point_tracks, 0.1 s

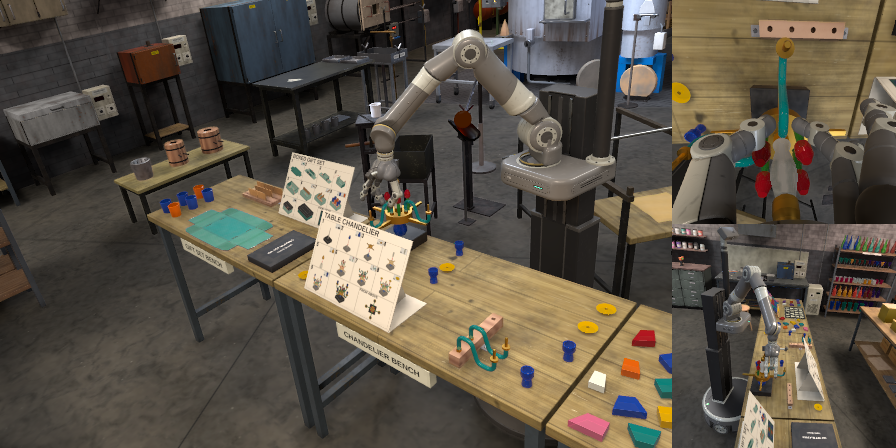R 192 -86 2041, 7 88 47, -66 -31 68, 19, tips 0 -22 175, 30 99 175, 0 20 178, -30 99 175. Base. Camera 1958, -14 -88 -46
0: (384.6, 171.4, 1.984)
1: (389.0, 201.9, 2.027)
2: (381.6, 199.0, 2.054)
3: (0.000, -0.022, 0.175)
4: (0.030, 0.099, 0.175)
5: (0.000, 0.020, 0.178)
6: (-0.030, 0.099, 0.175)
base: (0.000, 0.000, 0.000)

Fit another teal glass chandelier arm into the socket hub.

0: (384.3, 167.6, 1.977)
1: (389.4, 198.6, 2.018)
2: (380.7, 195.2, 2.049)
3: (0.000, -0.025, 0.176)
4: (0.030, 0.115, 0.165)
5: (0.000, 0.023, 0.178)
6: (-0.030, 0.120, 0.161)
